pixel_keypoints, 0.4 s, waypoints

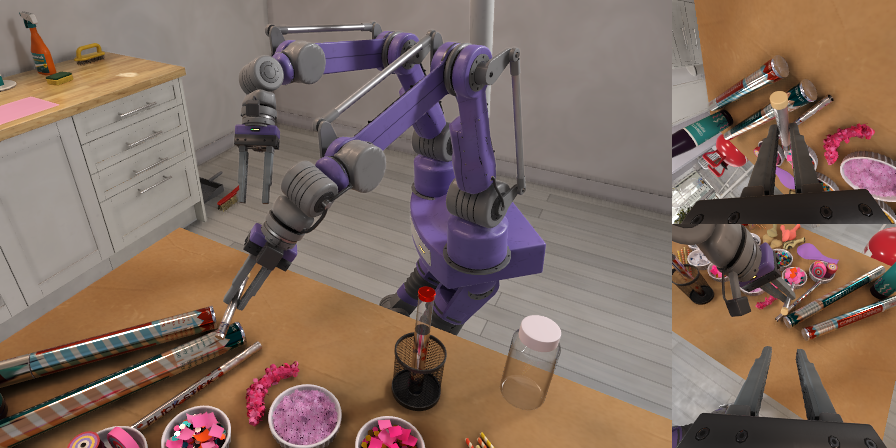R -158 -51 963, -4 100 -8, -100 -4 7, 34. L -173 131 868, -55 78 29, 83 48 29, 15. Camera 712, -1 -84 -55

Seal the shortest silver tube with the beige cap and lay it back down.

R421368500 L426569487402664467393654486
